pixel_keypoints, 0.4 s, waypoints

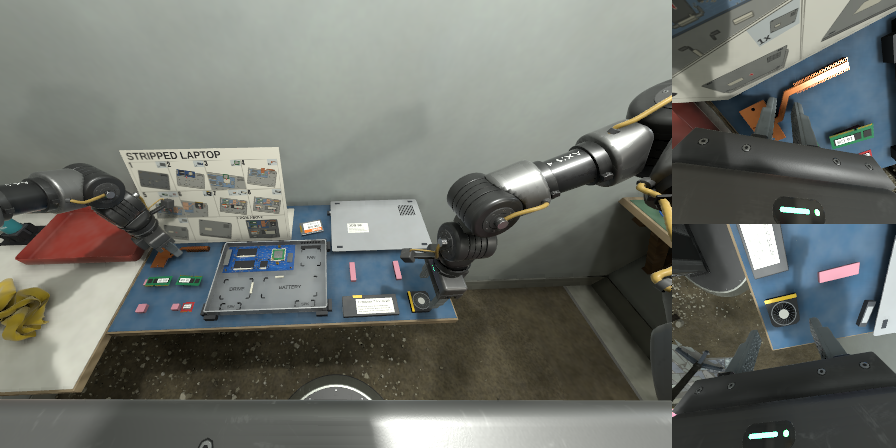R 232 161 580, 0 64 77, -5 -77 63, 68. L -503 81 727, 6 58 82, 80 47 -39, 22. Base. Head 0 50. Camera 638, 0 -64 -77

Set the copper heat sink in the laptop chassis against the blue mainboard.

R609559500 L312506507341540511338536500 B500500500 E500500
